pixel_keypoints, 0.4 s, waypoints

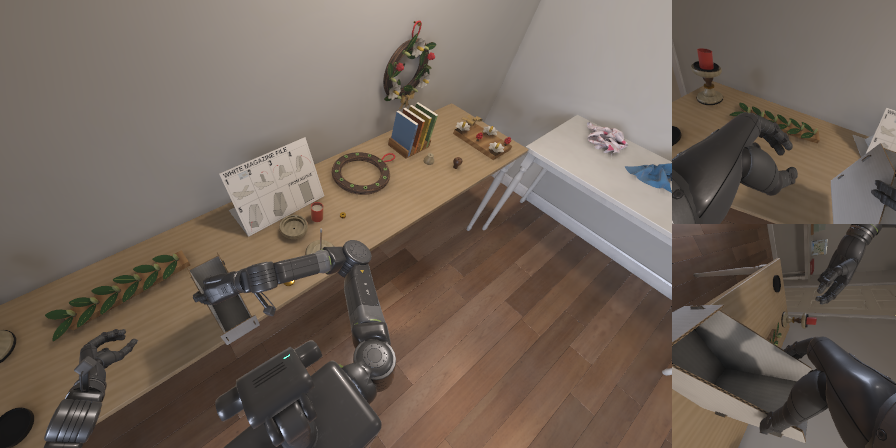R -356 190 959, -45 -3 89, -81 44 -39, 94, tips 15 -7 124, 24 103 125, 6 100 126, -10 42 56, -22 42 51. L -538 296 817, 29 -17 94, 92 34 -22, 24, tips 15 -27 124, 24 -66 126, 7 -67 126, -10 -40 66, -21 -39 59. Base. Camera 1961, 4 -62 -78

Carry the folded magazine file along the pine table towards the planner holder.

R387607500397580497366606504t500520503i498487503m500489500r500499500l500500500 L241712501298677500283664502t500500500i499500500m500500500r500500500l500500500 B483430518
